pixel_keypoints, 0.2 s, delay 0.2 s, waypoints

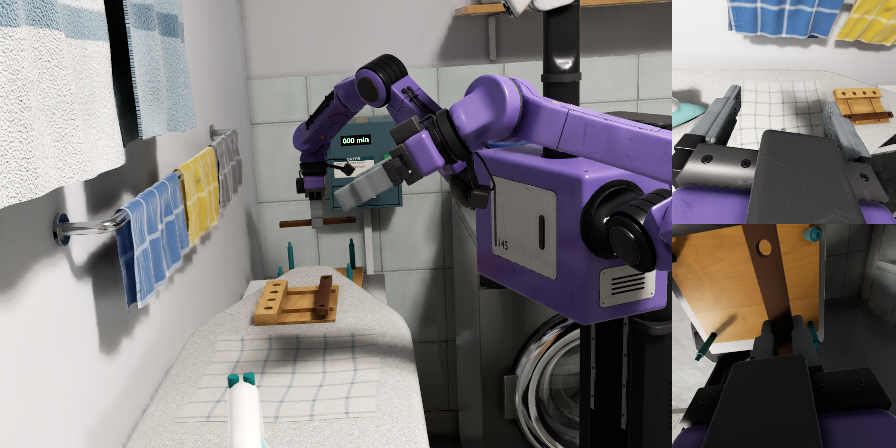R -46 -4 1949, 6 97 22, 0 -22 98, 21. L 28 -45 1012, -82 45 35, 26 -24 93, 94. Base. Camera 612, -7 -97 -23

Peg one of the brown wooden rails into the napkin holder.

R479442526482511532482508521 L599382499530435499510462500 B500500501
